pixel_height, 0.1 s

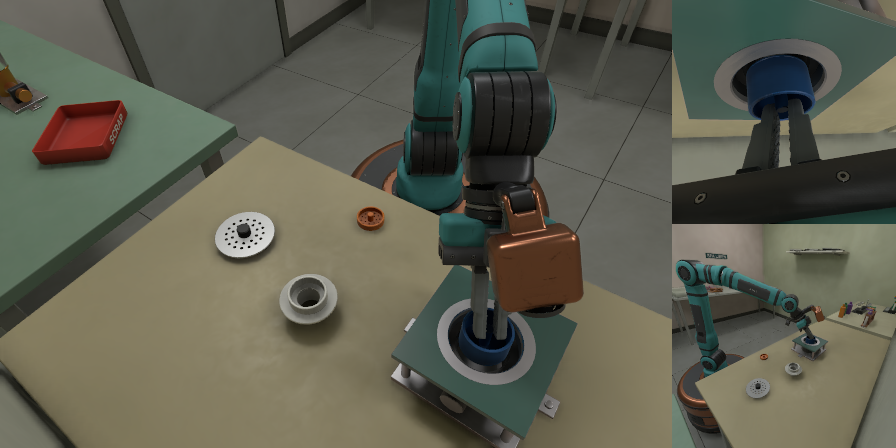R 134 462 256, -5 79 -61, 100 0 -8, 10. Camera 559, -5 74 67, 100 7 0

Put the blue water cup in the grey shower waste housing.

R486333078500500500490
